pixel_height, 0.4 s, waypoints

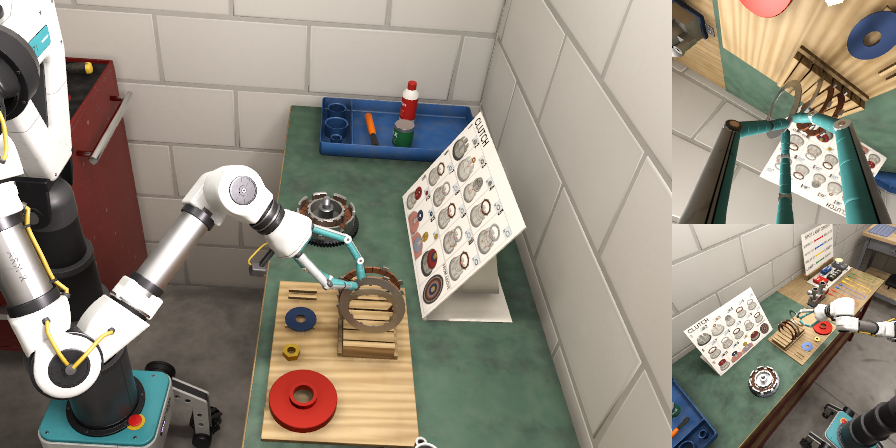R 85 809 794, 72 69 -1, -2 4 100, 12, tips 0 1 196, 14 11 200, -14 11 200. Base. Camera 977, 4 64 77, 100 -7 0

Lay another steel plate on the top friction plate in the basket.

R349245231476473488506t500521488i497483496m503483496 B500500500
